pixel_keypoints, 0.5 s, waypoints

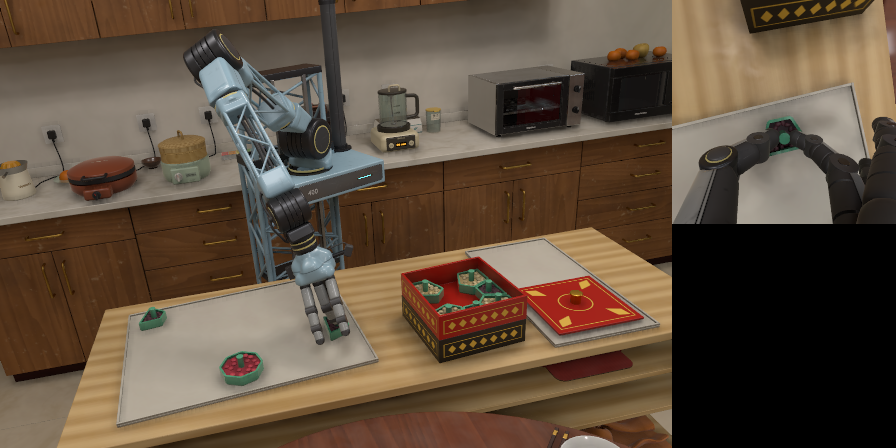R -3 215 1355, 37 89 27, -3 30 -95, 10, tips 0 -18 175, 30 115 164, 0 16 178, -30 115 165. Base. Camera 782, -9 -92 -39

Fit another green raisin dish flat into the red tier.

R478557495497619492497625499t500501500i500494503m500496499r500495503 B500500500
